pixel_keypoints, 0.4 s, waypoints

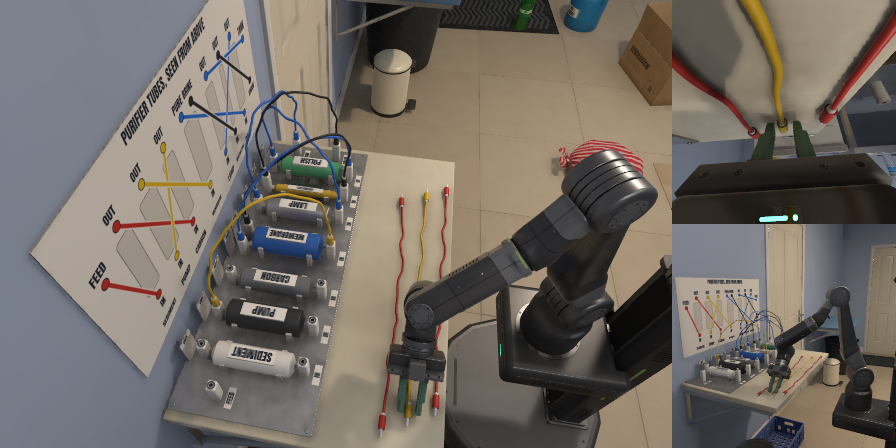R 151 374 948, -11 99 13, 99 13 -11, 25. Base. Camera 999, 0 -61 -79

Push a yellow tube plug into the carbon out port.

R580690491567771491577773493
